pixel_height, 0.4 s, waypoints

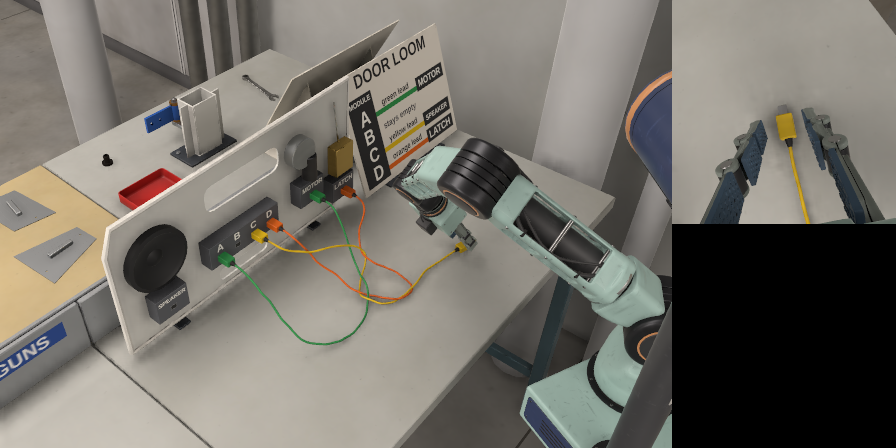R 278 1068 1190, 45 82 36, 64 -1 -77, 44. Base. Camera 1113, 0 65 76, 100 0 0

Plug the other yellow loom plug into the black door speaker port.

R460237039500501500500 B500500500
